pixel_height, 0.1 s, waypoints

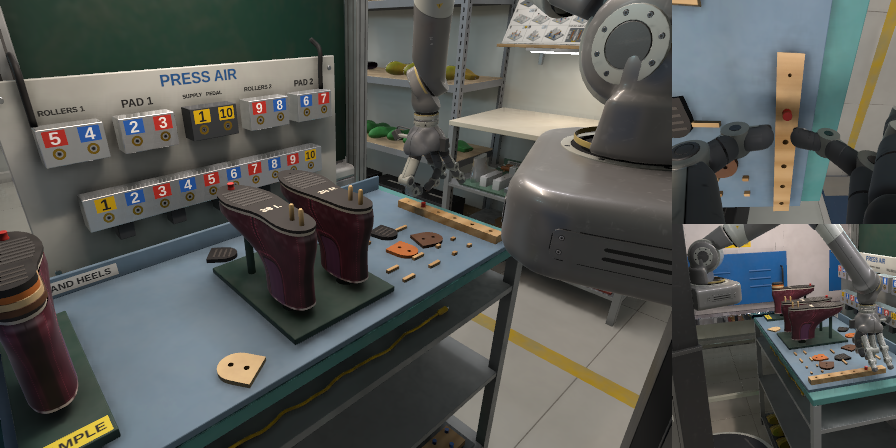R 220 402 1047, 4 100 2, 77 -4 64, 16, tips 0 -23 157, 30 118 163, 0 17 158, -30 120 161. Base. Camera 479, -1 42 91, 100 2 0

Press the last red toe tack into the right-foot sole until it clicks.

R423196060501500500506t500499501i500504496m500505501r500505496 B500500500
